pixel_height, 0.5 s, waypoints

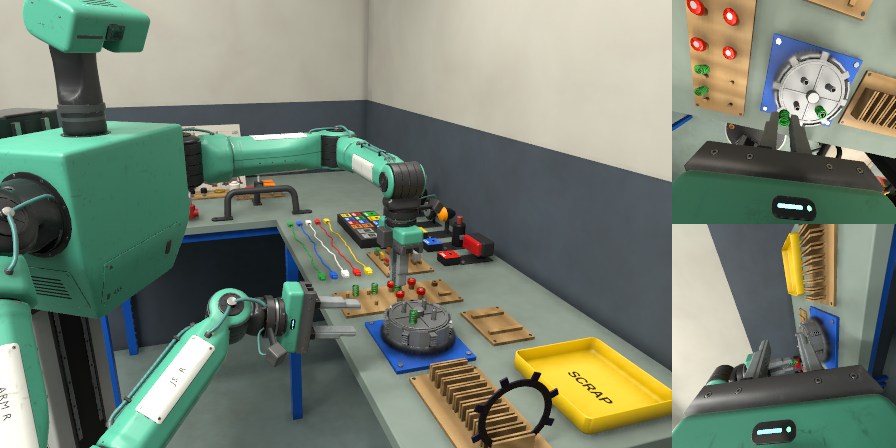R 23 438 775, 95 16 26, -16 99 -5, 40. L 128 450 965, 0 100 0, 34 1 -94, 17. Base. Camera 585, 0 33 95, 100 0 0

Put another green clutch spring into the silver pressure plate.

R349316147499499501500 L404285123499508499494 B500500500
